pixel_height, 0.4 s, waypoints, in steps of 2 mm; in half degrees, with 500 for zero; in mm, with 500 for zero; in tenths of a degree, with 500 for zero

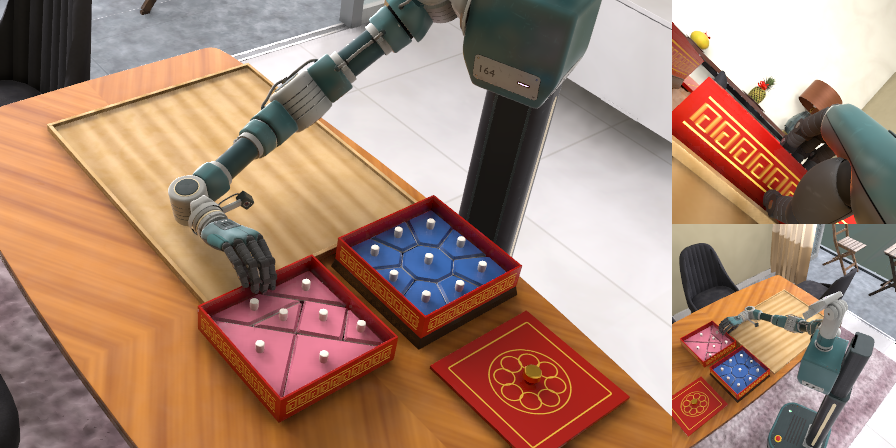R -24 1130 1152, 40 61 -68, 47 -78 -41, 27, tips 15 28 124, 21 70 125, 4 70 125, -12 71 122, -28 73 109. Base. Camera 1909, 6 65 76, 100 -9 0

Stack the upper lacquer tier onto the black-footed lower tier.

R261288387500500499494t500498500i500492500m500492500r500490500l501492500
